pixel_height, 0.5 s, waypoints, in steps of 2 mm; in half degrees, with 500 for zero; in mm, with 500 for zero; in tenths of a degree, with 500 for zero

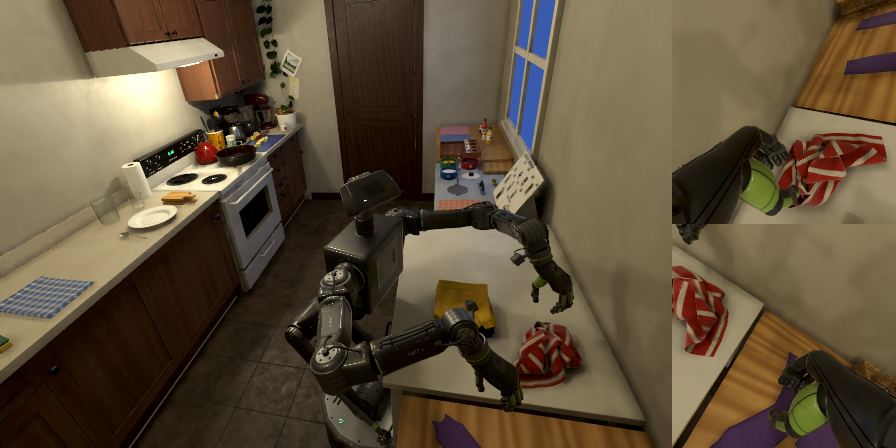R 286 802 542, -8 100 6, 91 10 -39, 35, tips 15 22 124, 21 72 125, 4 72 125, -12 72 121, -27 75 109. L 528 781 790, -8 99 9, -65 -12 75, 36, tips 15 -21 124, 21 -72 125, 4 -72 125, -13 -73 122, -28 -75 109. Base. Camera 1795, -6 49 87, 99 11 0

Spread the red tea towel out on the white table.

R505377488498481495499t500500500i500499500m500499500r500499500l500499500 L547312491513434521501t500500500i500500500m500500500r500500500l500499500 B500500500
